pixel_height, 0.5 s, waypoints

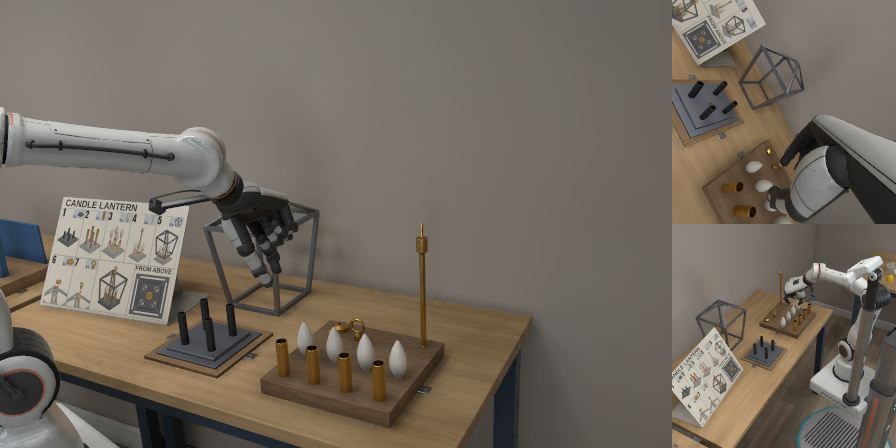R -152 461 1152, 32 95 -6, 18 0 98, 23, tips 22 35 176, 22 98 178, 9 62 106, -14 57 94, -30 55 85. Base. Camera 680, -2 31 95, 100 6 0

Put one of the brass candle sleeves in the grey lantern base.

R276318119500500500499t500500500i499500500m500500501r500500500l500500500 B500500500
